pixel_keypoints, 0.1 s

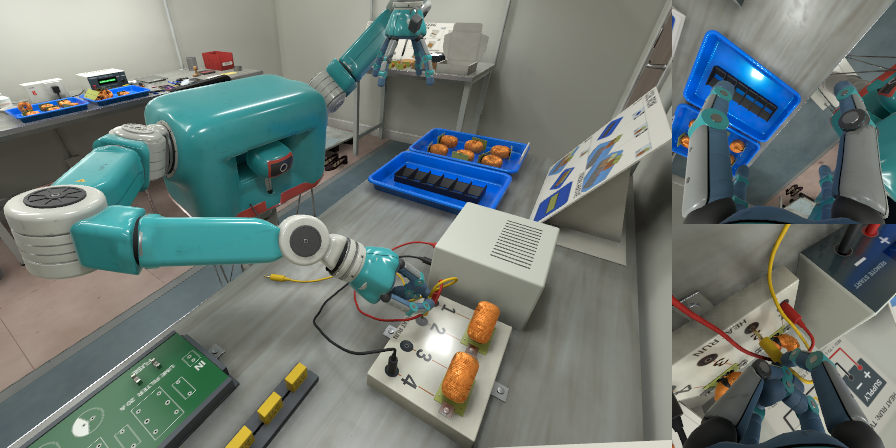R 139 112 500, 87 43 24, 48 -65 -59, 0, tips 0 16 97, 5 0 120, 0 -15 74, -10 0 123. L 148 -335 733, 2 82 58, -69 43 -58, 126, tips 0 73 123, 73 0 123, 0 -73 123, -73 0 123. Base. Camera 469, -2 -82 -58

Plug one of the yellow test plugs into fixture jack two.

R522564504t500507488i489499493m500498505r511504494 L570184500 B500500500
